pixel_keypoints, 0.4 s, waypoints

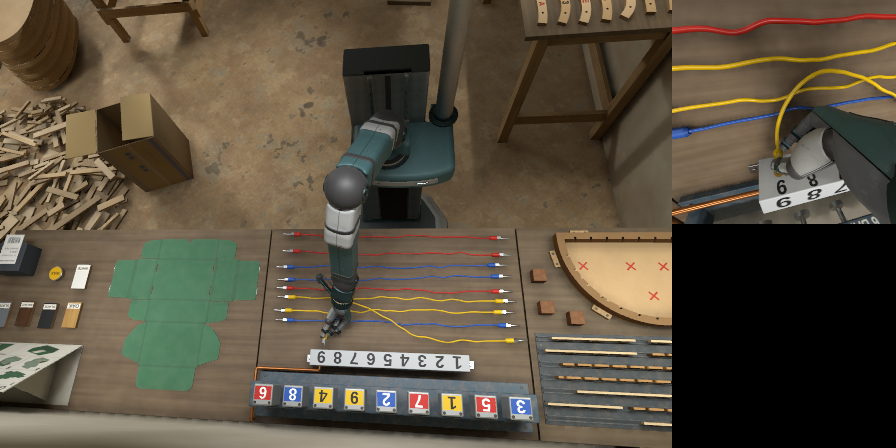R -31 349 1333, -58 80 15, 62 31 72, 1, tips 12 35 125, 16 58 126, 7 45 62. Base. Camera 1388, -14 -37 -92

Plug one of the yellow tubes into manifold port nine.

R510623499487666501489666496t503515495i502485495m500500500 B500500500
